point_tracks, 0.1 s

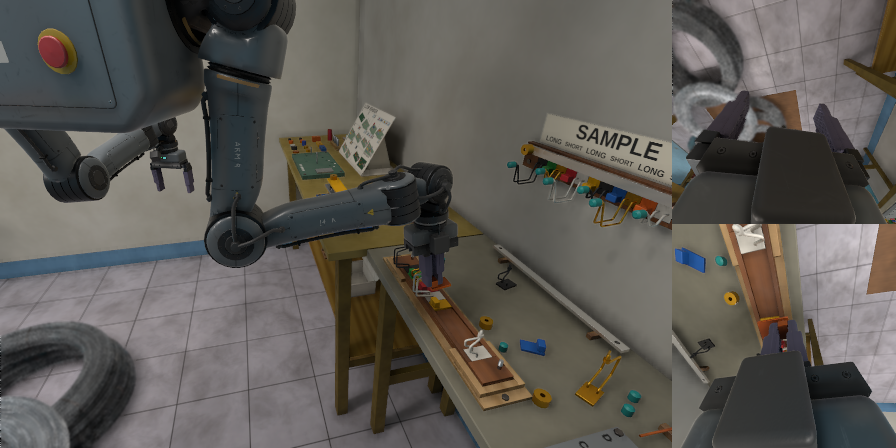R 201 113 743, 13 92 38, -96 21 -18, 13. L -526 -119 1162, 0 89 46, 99 7 -13, 94. Base. Camera 1387, 0 -89 -46
0: (429.1, 224.3, 0.698)
1: (438.0, 274.8, 0.746)
2: (423.7, 278.5, 0.740)
10: (166.7, 150.7, 1.107)
11: (190.8, 187.6, 1.155)
12: (158.5, 185.6, 1.170)
base: (0.000, 0.000, 0.000)

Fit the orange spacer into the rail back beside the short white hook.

0: (450.9, 247.7, 0.665)
1: (456.2, 299.5, 0.713)
2: (447.2, 302.0, 0.709)
10: (166.8, 150.6, 1.107)
11: (190.9, 187.5, 1.155)
12: (158.6, 185.6, 1.170)
